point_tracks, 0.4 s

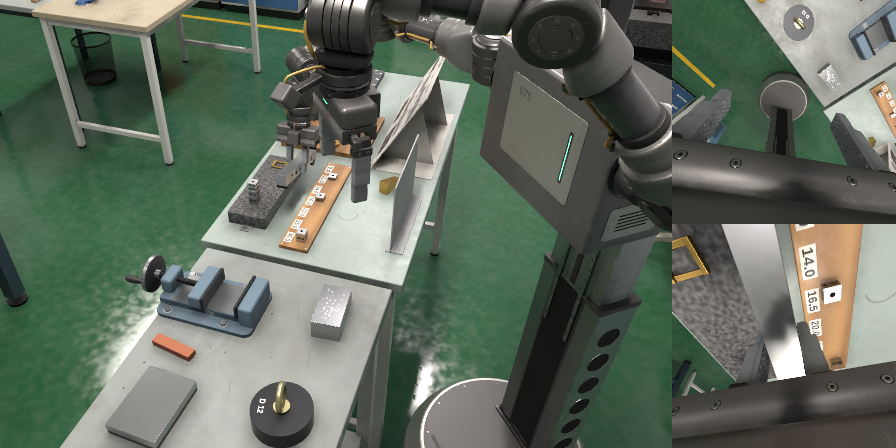R -109 -159 1723, -7 90 44, 95 19 -25, 30. L 9 -76 845, 0 78 63, -35 -59 73, 110. Base. Camera 1914, 1 -78 -63
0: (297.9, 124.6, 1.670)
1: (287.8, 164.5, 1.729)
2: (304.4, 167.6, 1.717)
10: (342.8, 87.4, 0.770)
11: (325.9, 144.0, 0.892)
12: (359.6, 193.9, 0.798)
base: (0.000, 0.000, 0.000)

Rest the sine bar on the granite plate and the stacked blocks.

0: (271.0, 113.2, 1.680)
1: (264.4, 155.3, 1.723)
2: (271.0, 156.5, 1.719)
10: (345.1, 87.6, 0.768)
11: (327.6, 144.2, 0.890)
12: (361.5, 194.5, 0.796)
